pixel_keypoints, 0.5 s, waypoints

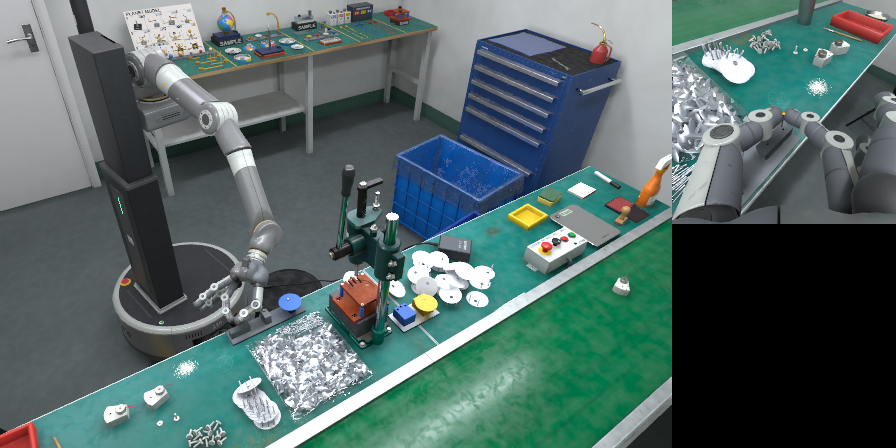R -294 268 1450, -26 87 -42, -96 -21 16, 0, tips 0 -13 176, 30 110 168, 0 9 178, -30 111 168. Base. Camera 1937, 3 -79 -62

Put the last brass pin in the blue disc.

R434560527424615528418612528t500503499i500499500m500497499r500500500 B500500500
